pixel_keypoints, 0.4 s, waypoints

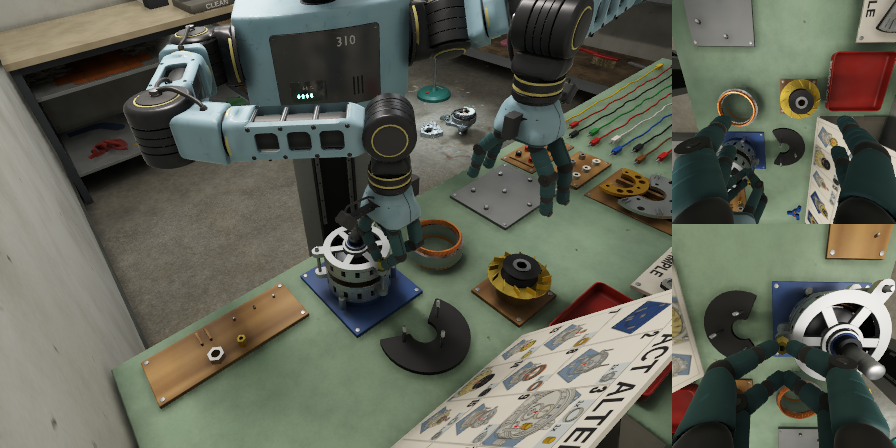R 86 45 687, 9 75 65, -61 -48 64, 5, tips 20 -12 129, 19 9 130, -19 4 128, -19 -5 128. L 265 -62 638, 9 76 65, 59 49 -65, 110, tips 19 63 131, 19 -63 131, -19 -63 131, -19 63 132. Base. Camera 611, -9 -76 -65

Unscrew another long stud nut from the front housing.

R553451499558546501550536496t500504498i500493496m500494496r500506496 L695323500717465503645411498t500501500i500499500m500499500r500501500 B500500500
